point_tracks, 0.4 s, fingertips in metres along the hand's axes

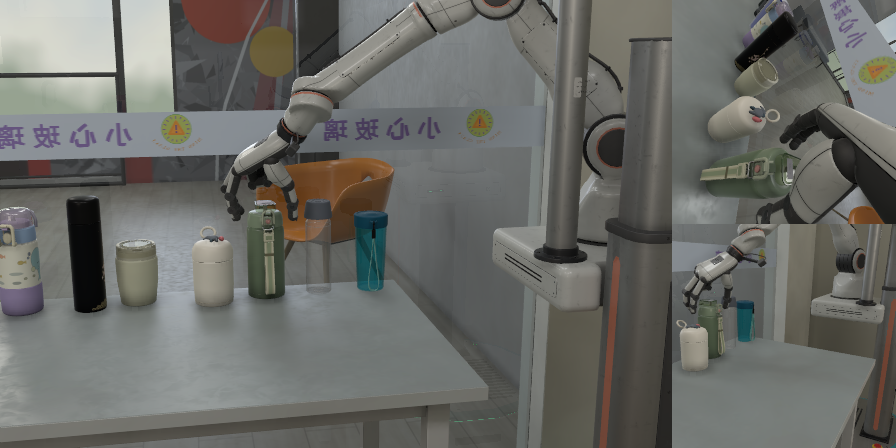R -158 -27 1725, 9 85 52, -97 -5 25, 107, tips 21 2 177, 34 130 178, 9 130 178, -14 58 89, -31 56 80. Camera 541, 0 -98 -22
0: (255.5, 162.3, 1.662)
1: (290.8, 211.9, 1.709)
2: (236.7, 209.3, 1.741)
3 thumb: (0.021, 0.002, 0.177)
4 index: (0.034, 0.130, 0.178)
5 middle: (0.009, 0.130, 0.178)
6 ring: (-0.014, 0.058, 0.089)
7 little: (-0.031, 0.056, 0.080)

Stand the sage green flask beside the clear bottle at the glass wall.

0: (254.9, 129.8, 1.633)
1: (291.6, 181.1, 1.680)
2: (235.1, 179.0, 1.713)
3 thumb: (0.021, 0.000, 0.177)
4 index: (0.034, 0.132, 0.178)
5 middle: (0.009, 0.132, 0.178)
6 ring: (-0.014, 0.058, 0.093)
7 little: (-0.031, 0.056, 0.084)
